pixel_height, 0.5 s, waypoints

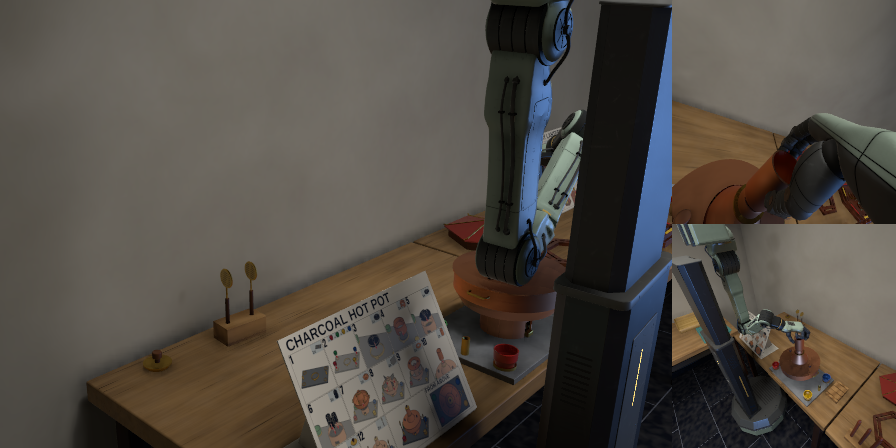R 438 517 1662, -8 97 23, -30 -25 92, 55, tips 20 17 149, 31 92 150, 8 91 149, -13 52 68. Base. Camera 872, 1 34 94, 100 -2 0

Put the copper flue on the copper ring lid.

R518201342500500500485t501517498i499492499m500493498r500499501 B500500500
